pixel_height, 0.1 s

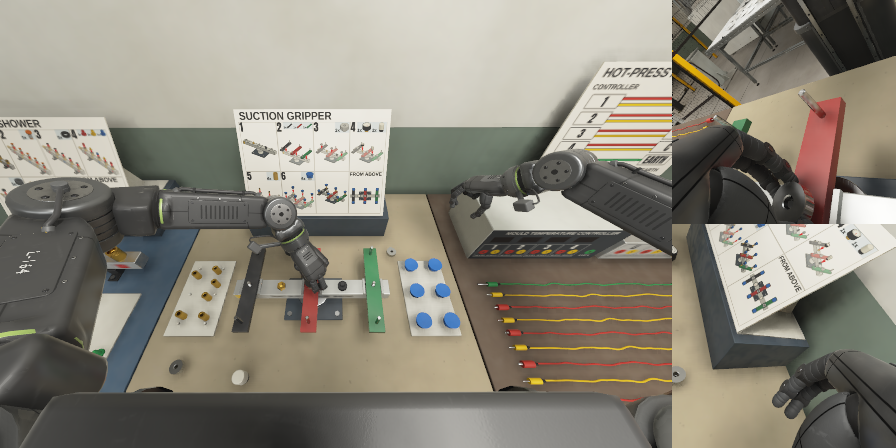R 326 429 380, 0 100 -1, -64 0 76, 40, tips 13 13 105, 20 65 106, 5 65 105, -9 34 55, -18 33 50. L -63 531 229, 1 100 1, -69 0 72, 25, tips 15 -22 105, 21 -60 105, 5 -58 105, -8 -34 49, -18 -33 44. Base. Head 0 52. Camera 649, 0 79 61, 100 0 0

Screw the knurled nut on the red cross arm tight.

R463208221t500500500i500500500m500500500r500500500l500500500 L310281119500437501503t499500500i499498500m500497500r500500501l500500500 B500500500 E501499
